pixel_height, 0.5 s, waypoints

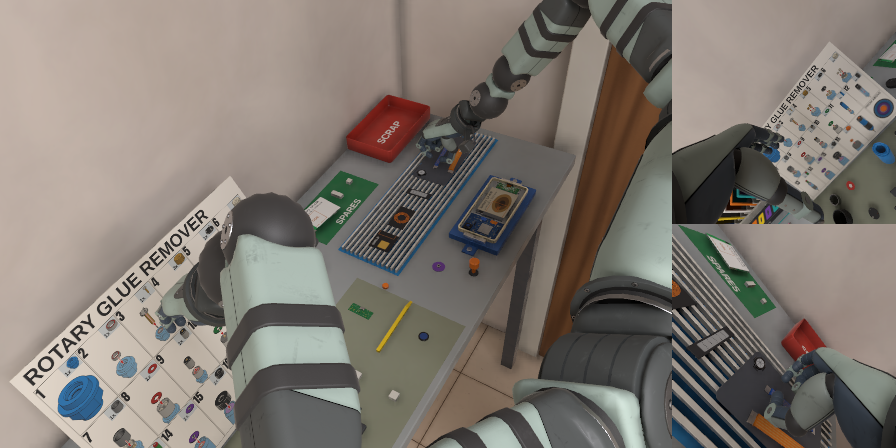R 123 853 1005, -2 100 1, -83 -2 56, 7, tips 15 26 90, 15 54 92, 5 36 58, -8 34 51. L -197 554 391, 0 100 0, 84 0 -54, 81, tips 13 10 103, 18 -89 104, 3 -89 105, -11 -90 102. Base. Camera 879, -8 71 70, 99 11 0

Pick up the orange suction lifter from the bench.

R436157031500500500501t500498502i500501503m500500506r500500504 L216329324 B500500500
